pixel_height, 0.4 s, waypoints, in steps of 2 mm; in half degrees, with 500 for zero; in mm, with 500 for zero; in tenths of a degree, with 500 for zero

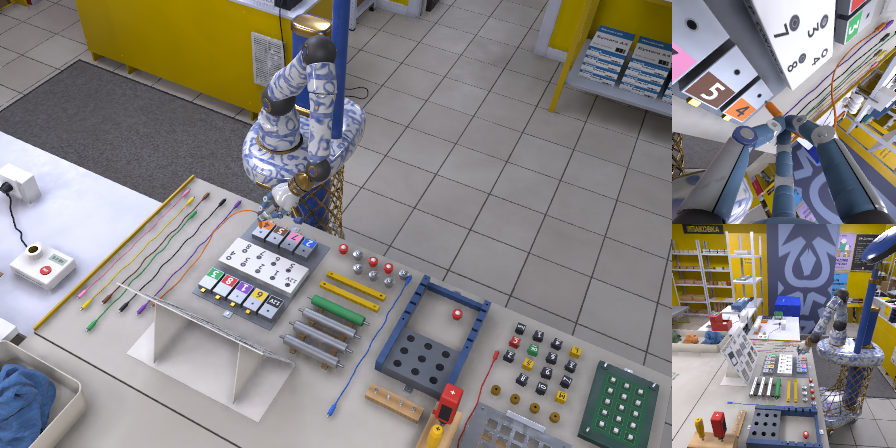R -165 1437 1390, -66 75 -4, -75 -66 -1, 0, tips 0 -5 148, 6 4 149, -6 4 149. Base. Camera 2382, 3 72 69, 100 -4 0

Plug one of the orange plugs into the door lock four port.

R262217468500499499509t500514492i482490488m519489487 B500500500
